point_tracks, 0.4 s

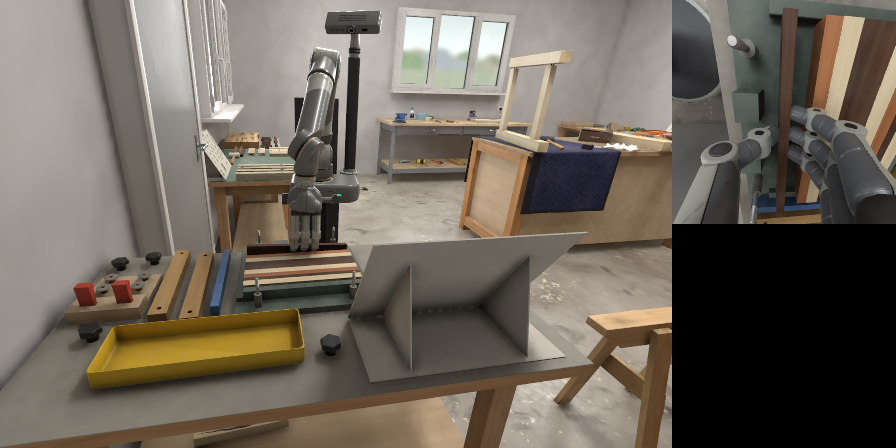R -98 57 1048, -5 96 29, 19 30 -94, 8, tips 0 -16 175, 30 15 178, 0 15 177, -30 15 178. Base. Camera 1353, 3 -93 -37
0: (303.5, 203.2, 1.013)
1: (301.9, 240.3, 1.061)
2: (302.9, 243.5, 1.034)
3: (0.000, -0.016, 0.175)
4: (0.030, 0.015, 0.178)
5: (0.000, 0.015, 0.177)
6: (-0.030, 0.015, 0.178)
base: (0.000, 0.000, 0.000)

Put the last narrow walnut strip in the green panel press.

0: (301.6, 205.7, 1.016)
1: (302.0, 242.9, 1.061)
2: (302.6, 245.3, 1.042)
3: (0.000, 0.006, 0.164)
4: (0.030, 0.001, 0.173)
5: (0.000, 0.002, 0.172)
6: (-0.030, 0.001, 0.173)
